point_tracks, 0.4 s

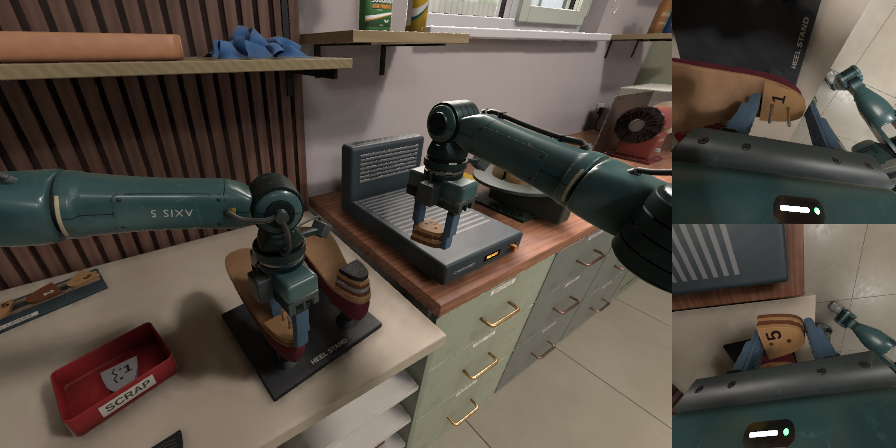R 183 20 579, 0 87 50, 61 40 -69, 55. L -75 155 476, 0 87 49, 62 39 -68, 64. Base. Head 0 30. Camera 1316, 0 -87 -50
0: (441.7, 174.2, 0.520)
1: (415.1, 225.8, 0.605)
2: (447.4, 242.3, 0.554)
10: (280.2, 259.9, 0.416)
11: (301.6, 339.1, 0.447)
12: (274.1, 306.4, 0.504)
base: (0.000, 0.000, 0.000)
head: (0.001, 0.524)

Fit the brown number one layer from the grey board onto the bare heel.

0: (441.6, 174.1, 0.520)
1: (416.2, 226.4, 0.603)
2: (446.0, 241.6, 0.556)
10: (279.6, 256.8, 0.414)
11: (302.8, 338.5, 0.442)
12: (272.4, 302.6, 0.505)
